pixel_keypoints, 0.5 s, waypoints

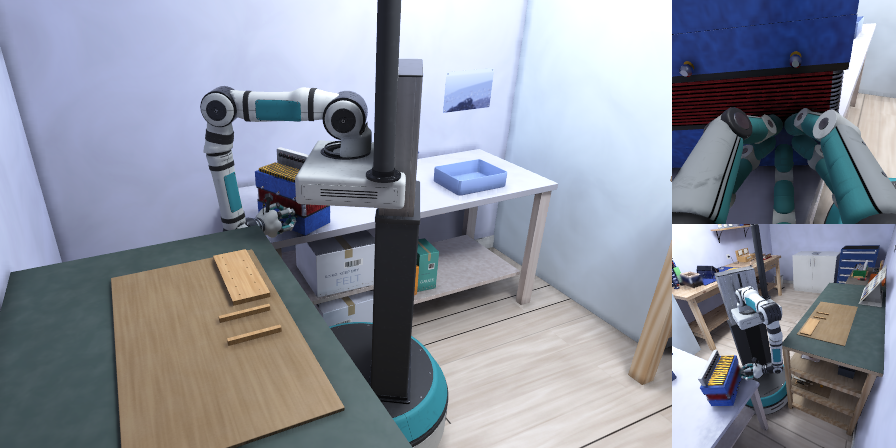R -169 -28 1812, 59 -23 77, 34 94 2, 16, tips 0 -16 147, 15 -5 147, 9 13 147, -9 13 146, -15 -5 147. Base. Camera 1510, -1 -90 -44

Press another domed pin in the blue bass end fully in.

R413487518435472519438490518t500500500i500500500m500501500r500500500l500500500 B500500500
